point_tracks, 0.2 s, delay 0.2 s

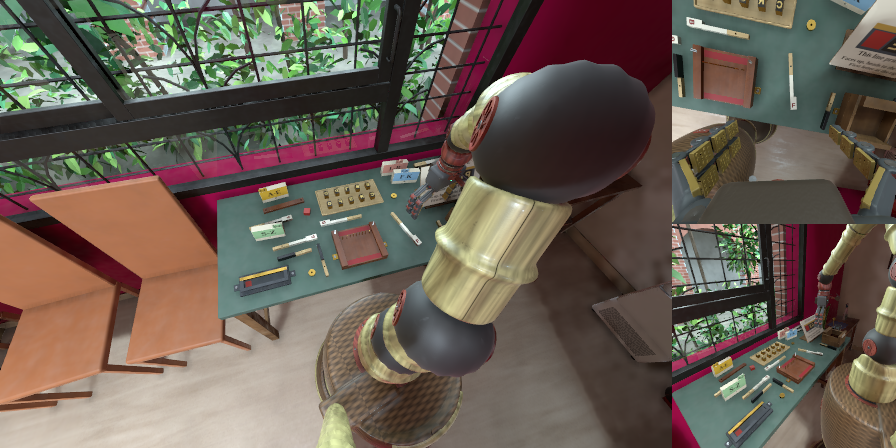R 308 -59 804, 0 54 84, 88 -40 26, 132. Base. Camera 906, 0 -54 -84
0: (440.4, 180.3, 0.704)
1: (409.1, 214.2, 0.784)
2: (444.5, 196.7, 0.824)
base: (0.000, 0.000, 0.000)

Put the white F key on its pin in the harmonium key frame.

0: (440.9, 179.1, 0.702)
1: (414.3, 210.8, 0.788)
2: (440.4, 197.9, 0.817)
